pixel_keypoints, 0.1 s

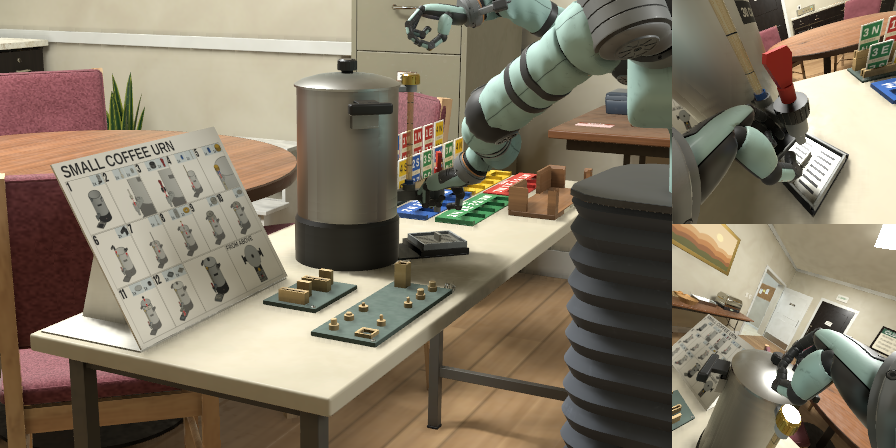R 145 -325 1926, -50 85 -15, -86 -51 2, 0, tips 14 33 89, 17 43 91, 6 37 57. L 202 -28 2042, 4 74 67, 99 5 -12, 12, tips 14 -22 91, 14 -57 91, 5 -37 62. Base. Camera 548, 0 -97 -24

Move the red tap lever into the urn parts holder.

R610155501583238501574230501t501502500i501499499m500500499 L604405501610477501596476501t500500500i500501501m500500500 B501495503
